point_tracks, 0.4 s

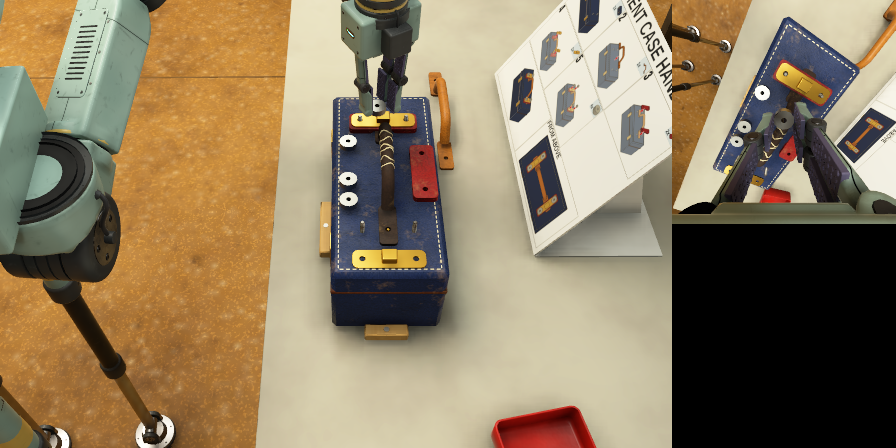R 56 -170 921, 2 62 79, 87 -40 29, 23. Base. Camera 1639, -1 -62 -78
0: (379.4, 21.3, 0.826)
1: (363.0, 102.4, 0.914)
2: (389.9, 91.5, 0.927)
base: (0.000, 0.000, 0.000)

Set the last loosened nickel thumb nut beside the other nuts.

0: (348.5, 62.4, 0.830)
1: (334.6, 134.0, 0.924)
2: (361.9, 133.2, 0.924)
